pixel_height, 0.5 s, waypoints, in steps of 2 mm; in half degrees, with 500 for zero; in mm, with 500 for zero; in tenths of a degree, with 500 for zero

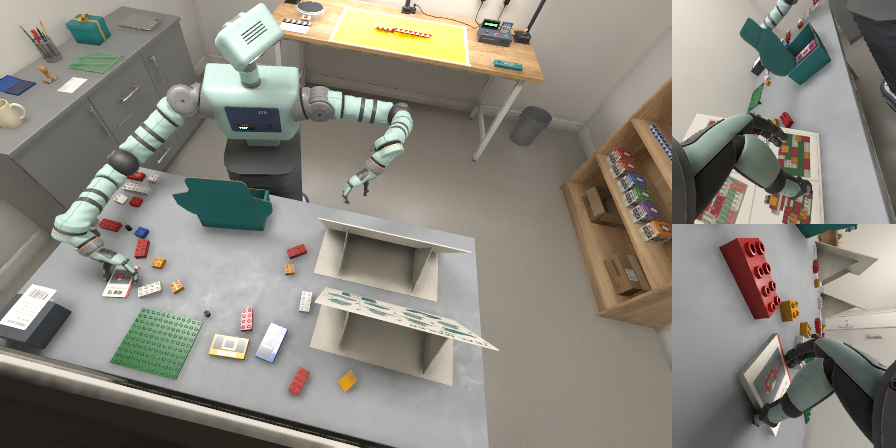R -612 928 400, -1 85 -53, 100 -1 -3, 71, tips 13 -3 104, 17 80 105, 4 81 105. L 125 787 666, 6 99 -13, 89 1 45, 60, tips 13 -3 105, 17 -76 105, 4 -76 105. Base. Camera 1741, 6 82 57, 100 -7 0

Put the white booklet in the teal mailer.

R120279406500500500484t500507501i501494501m500498500 L355196477500500500499t500500500m500500500 B500500500
